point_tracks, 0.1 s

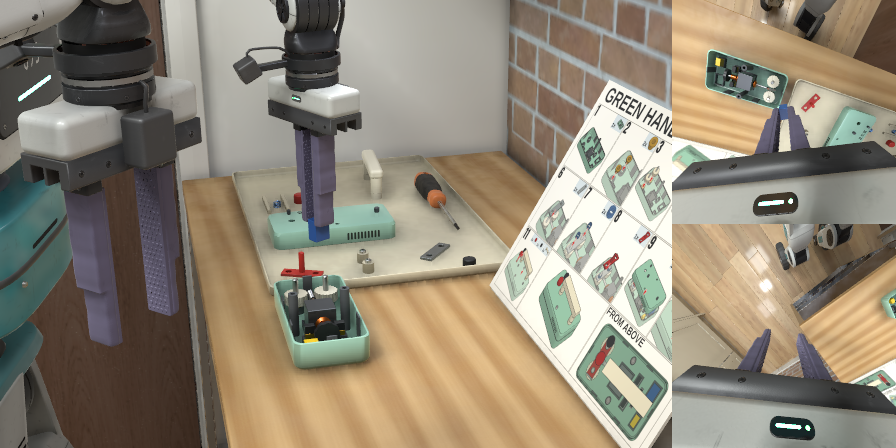R -151 66 787, 3 93 36, 57 -31 76, 49. L -23 -14 1312, 3 93 36, -61 -27 75, 15. Base. Camera 574, -3 -93 -36
0: (116.3, 157.6, 0.745)
1: (99.4, 328.1, 0.761)
2: (165.5, 293.8, 0.814)
10: (312.9, 119.3, 1.269)
11: (308.6, 208.4, 1.325)
12: (325.1, 215.6, 1.300)
base: (0.000, 0.000, 0.000)

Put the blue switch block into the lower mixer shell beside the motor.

0: (116.3, 157.7, 0.744)
1: (99.4, 328.2, 0.761)
2: (165.5, 293.8, 0.813)
10: (321.4, 131.4, 1.217)
11: (321.7, 225.4, 1.268)
12: (329.6, 230.4, 1.251)
